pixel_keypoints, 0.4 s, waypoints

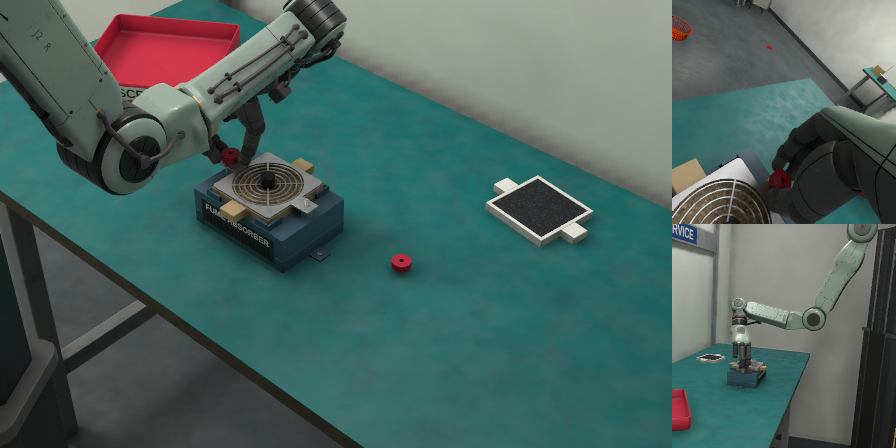R -155 -107 1543, -1 77 64, -94 -22 25, 21, tips 21 36 149, 31 77 150, 8 77 150, -13 52 67. Base. Camera 992, 1 -78 -63

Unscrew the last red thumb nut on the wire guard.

R390287500408399497382383504t500495500i500507500m500505500r500499503 B500500500
